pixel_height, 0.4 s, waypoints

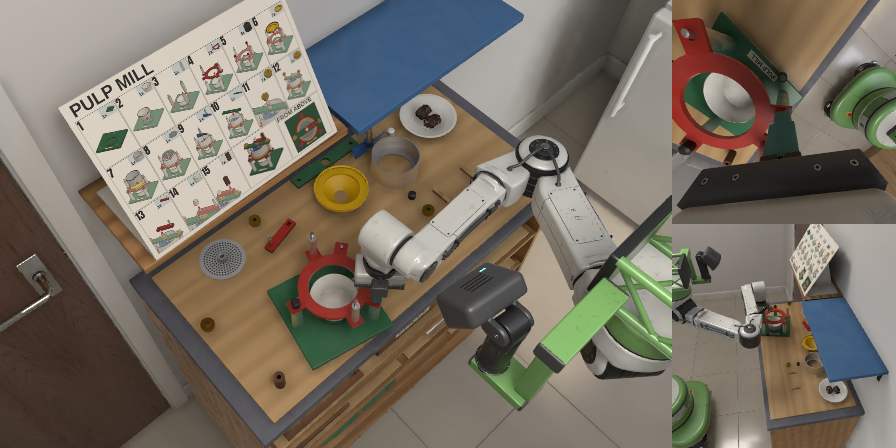R 87 1219 593, 0 100 0, 100 0 -7, 0. Base. Camera 1359, 0 85 53, 100 0 0

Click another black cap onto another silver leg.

R376295133500500500500
